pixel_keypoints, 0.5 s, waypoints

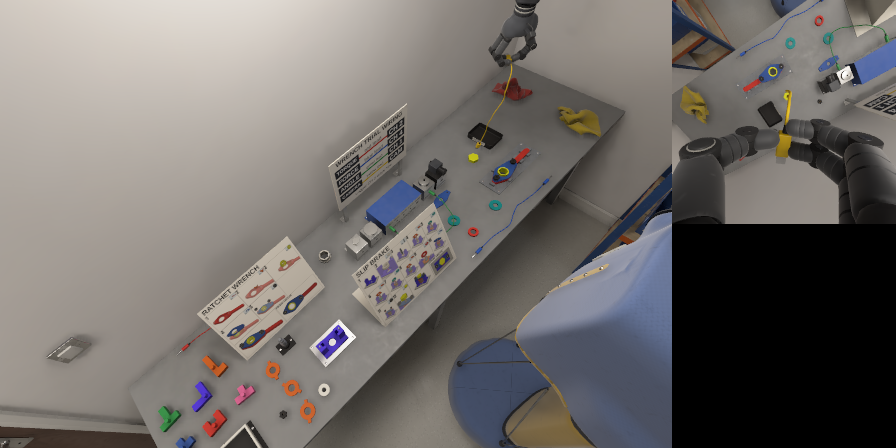R 615 -578 1305, 14 51 85, -98 20 4, 7, tips 0 -16 158, 15 12 159, -15 15 160. Base. Camera 2245, -14 -51 -85

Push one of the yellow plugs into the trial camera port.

R680209501672257501668258501t500517490i500489494m500484491 B445586449
